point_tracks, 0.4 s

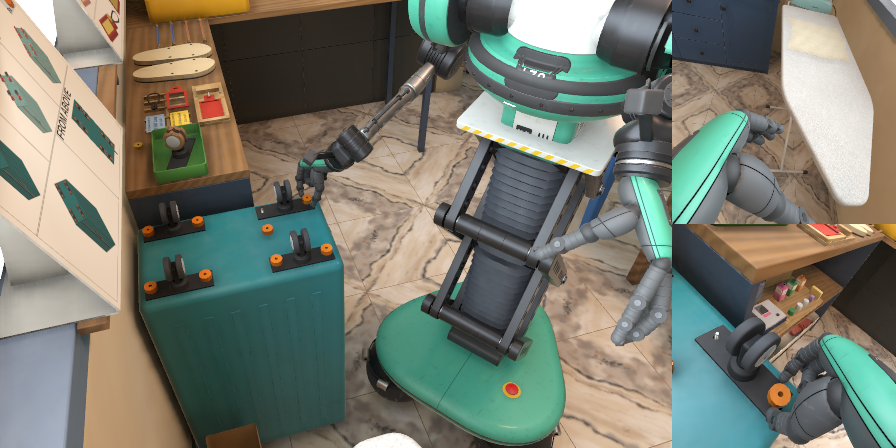R -70 -66 1300, -19 81 56, -60 -54 58, 19, tips 14 23 124, 15 69 125, 7 44 68, -9 40 60, -22 41 55. L 269 74 588, -66 68 32, -51 -72 48, 96, tips 15 12 123, 21 -106 124, 4 -106 125, -13 -107 122, -28 -104 102. Base. Camera 1568, -2 -73 -68
0: (314.2, 151.9, 1.233)
1: (310.6, 199.8, 1.289)
2: (301.4, 191.5, 1.311)
3: (0.014, 0.023, 0.124)
4: (0.015, 0.069, 0.125)
5: (0.007, 0.044, 0.068)
6: (-0.009, 0.040, 0.060)
7: (-0.022, 0.041, 0.055)
10: (675.5, 214.9, 0.550)
11: (544.3, 251.0, 0.615)
12: (621.7, 333.4, 0.560)
13: (0.015, 0.012, 0.123)
14: (0.021, -0.106, 0.124)
15: (0.004, -0.106, 0.125)
16: (-0.013, -0.107, 0.122)
17: (-0.028, -0.104, 0.102)
base: (0.000, 0.000, 0.000)

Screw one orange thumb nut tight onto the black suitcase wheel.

0: (308.0, 148.8, 1.241)
1: (311.6, 196.6, 1.296)
2: (300.1, 194.2, 1.303)
3: (0.015, 0.030, 0.125)
4: (0.015, 0.065, 0.125)
5: (0.007, 0.043, 0.075)
6: (-0.010, 0.040, 0.066)
7: (-0.021, 0.039, 0.060)
10: (674.8, 214.4, 0.550)
11: (543.7, 250.7, 0.616)
12: (621.2, 332.9, 0.560)
